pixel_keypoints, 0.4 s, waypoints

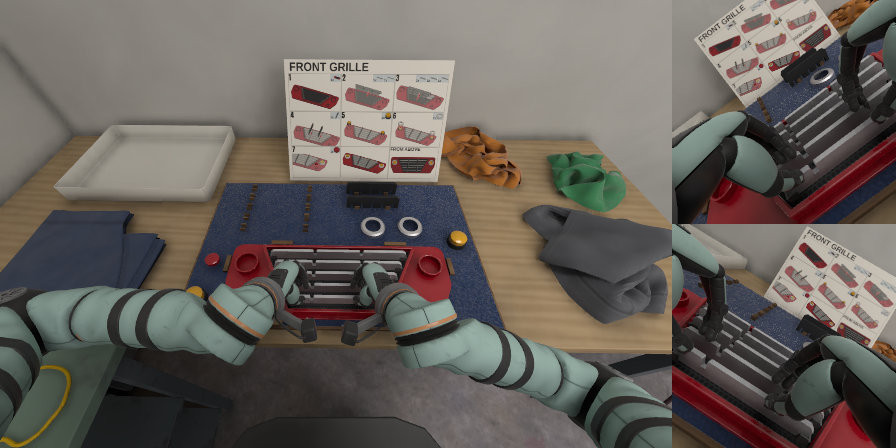R 38 126 507, -33 49 81, 2 -85 52, 15, tips 12 27 104, 17 51 105, 2 56 105. L -63 124 506, 23 54 81, -3 84 -54, 15, tips 12 -27 104, 18 -52 105, 3 -57 106. Base. Head 0 41. Camera 539, 0 -62 -78

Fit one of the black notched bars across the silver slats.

R552496538528557535527529538t501496500i500504500m501500500 L407505477437584460442532500t500520500i500479500m500485500 B500500500
